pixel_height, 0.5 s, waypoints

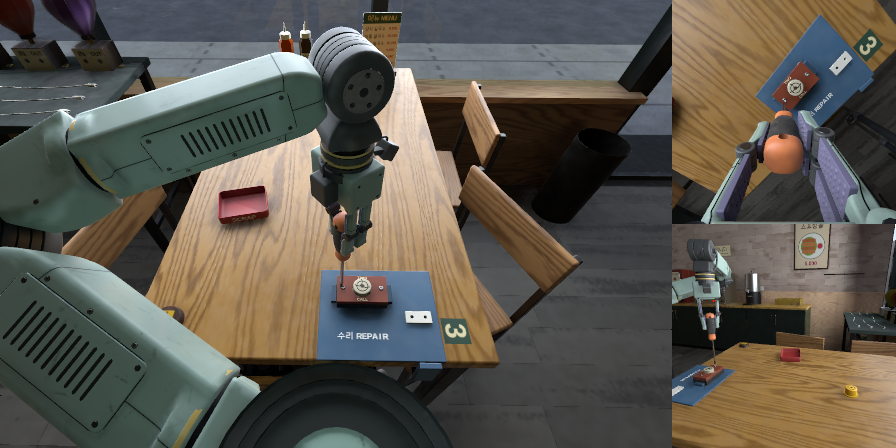R 13 388 308, 0 100 0, 63 0 -78, 31. Base. Head 0 50. Camera 598, 0 77 64, 100 0 0

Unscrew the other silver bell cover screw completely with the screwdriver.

R344233211500634500491 B500500500
